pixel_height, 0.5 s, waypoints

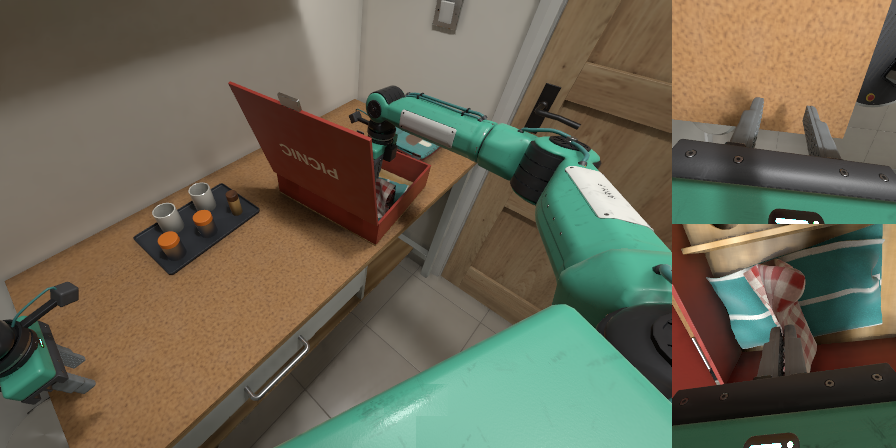R 105 564 674, -5 100 -6, 59 8 80, 3. L -422 549 161, 9 99 8, 70 0 -72, 44. Base. Head -24 48. Camera 682, 0 75 67, 100 0 0

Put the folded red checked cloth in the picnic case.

R381181065500501500501 L078372133 B500500500 E500501
